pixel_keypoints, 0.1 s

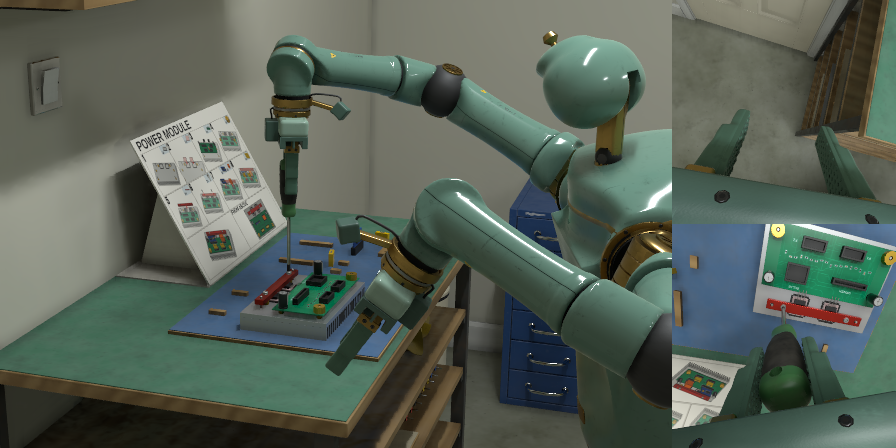R -79 -68 1925, -3 96 27, 12 27 -96, 33. L 11 150 1318, -55 76 36, 24 -27 93, 60. Camera 702, 1 -96 -29

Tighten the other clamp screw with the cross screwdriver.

R455329499450427497457437501 L566576500
